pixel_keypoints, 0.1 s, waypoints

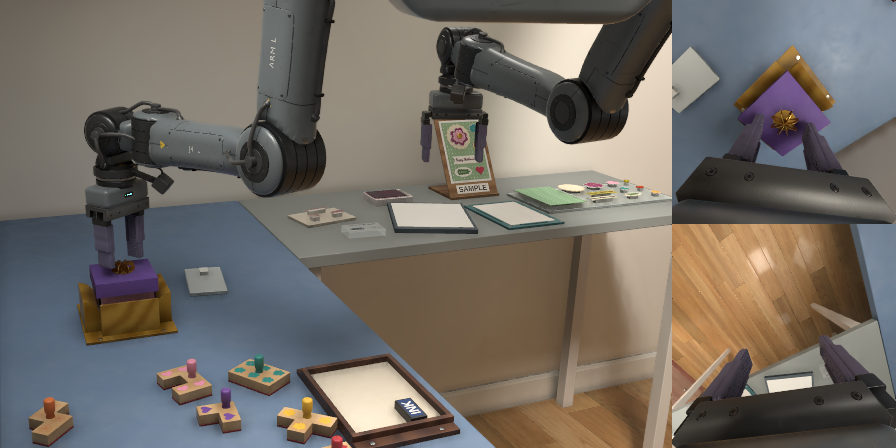R 227 -135 1564, -2 96 29, -100 0 -7, 94. L -357 51 1332, -2 96 29, -51 24 -83, 55. Base. Camera 561, 2 -96 -29

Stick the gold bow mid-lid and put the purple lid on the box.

R618304500 L280418495267533493302514496 B499500500
